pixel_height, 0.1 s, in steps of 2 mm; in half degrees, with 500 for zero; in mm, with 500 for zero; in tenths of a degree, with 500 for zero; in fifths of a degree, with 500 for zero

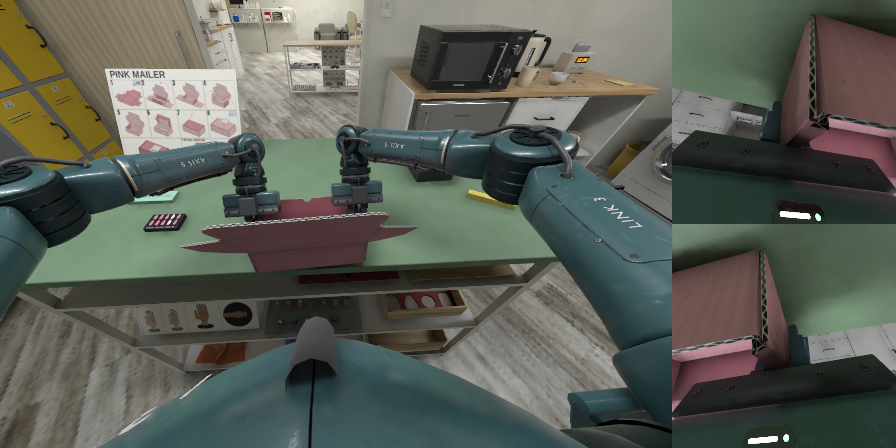R 53 396 359, 7 85 -53, 99 0 14, 15. L -175 398 324, 6 84 -54, 99 -1 11, 9. Base. Head -4 45. Camera 1285, 0 71 70, 100 0 0

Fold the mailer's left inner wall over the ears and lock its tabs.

R357234443498500499499 L259245443499500500491 B500500500
